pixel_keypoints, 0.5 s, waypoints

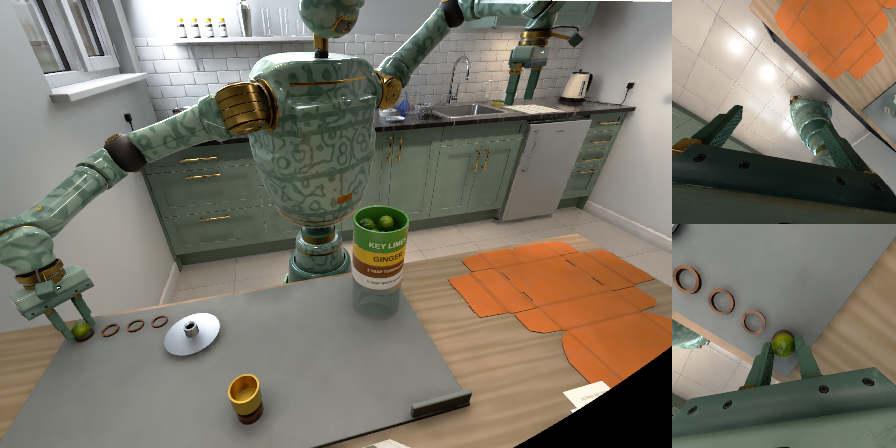R -549 219 646, 16 89 42, -50 44 -75, 30. L 499 -345 824, 2 86 51, -76 34 -54, 110. Base. Camera 1366, -2 -86 -51

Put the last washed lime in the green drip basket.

R198519414245589420220609423 L695234500 B500500500
